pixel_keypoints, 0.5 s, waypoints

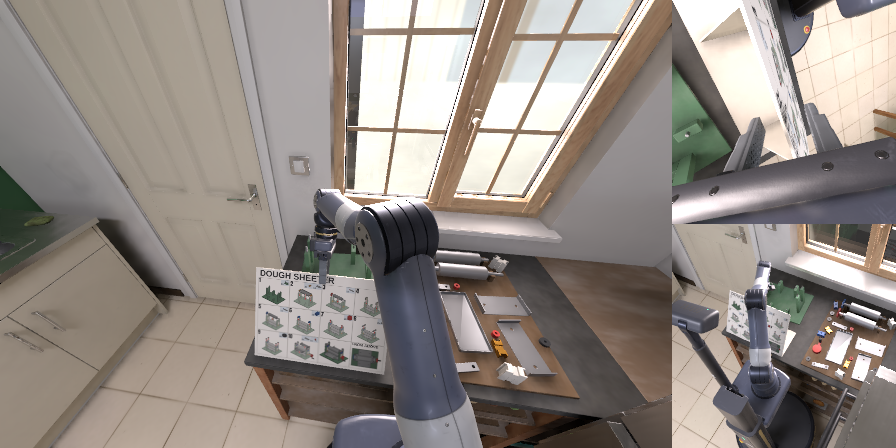R -35 156 673, -6 98 18, -11 17 -98, 47. Base. Camera 798, 0 -79 -61

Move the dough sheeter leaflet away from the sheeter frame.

R489524503489574503485589503 B500500500
